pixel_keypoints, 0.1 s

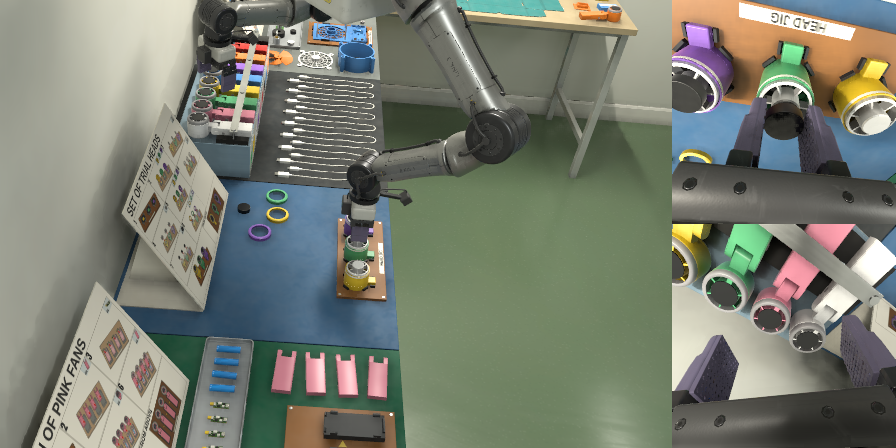R -313 -385 1881, -14 72 68, 66 58 -48, 94. L 54 16 1702, -9 76 64, -1 64 -77, 32. Base. Camera 1182, 9 -76 -64

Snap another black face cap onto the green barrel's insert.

R381217500 L528450500522514507522506493
